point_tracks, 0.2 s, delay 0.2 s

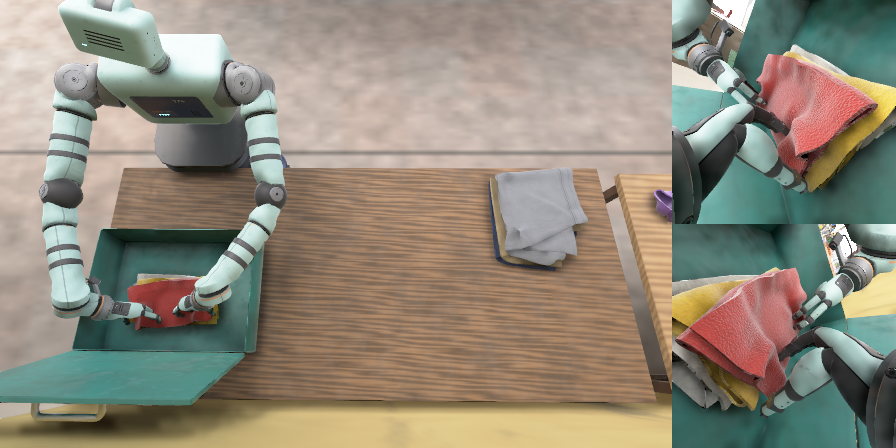R -555 274 1046, 0 58 82, 100 -3 2, 64, tips 4 -5 104, 18 60 105, 4 83 105. L -403 255 1058, 1 56 83, 100 -5 3, 63, tips 4 5 104, 18 -60 105, 3 -83 105. Base. Camera 1135, -1 -33 -94
0: (122.6, 301.2, 0.948)
1: (127.9, 318.4, 1.045)
2: (157.2, 317.3, 1.047)
3: (0.004, -0.005, 0.104)
4: (0.018, 0.060, 0.105)
5: (0.004, 0.083, 0.105)
10: (182.3, 294.1, 0.959)
11: (211.3, 309.6, 1.059)
12: (182.5, 311.3, 1.057)
13: (0.004, 0.005, 0.104)
14: (0.018, -0.060, 0.105)
15: (0.003, -0.083, 0.105)
base: (0.000, 0.000, 0.000)

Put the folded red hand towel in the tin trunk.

0: (120.4, 299.8, 0.939)
1: (126.0, 317.3, 1.037)
2: (155.4, 316.2, 1.038)
10: (181.2, 292.7, 0.950)
11: (210.6, 308.5, 1.051)
12: (181.5, 310.1, 1.049)
15: (0.003, -0.082, 0.105)
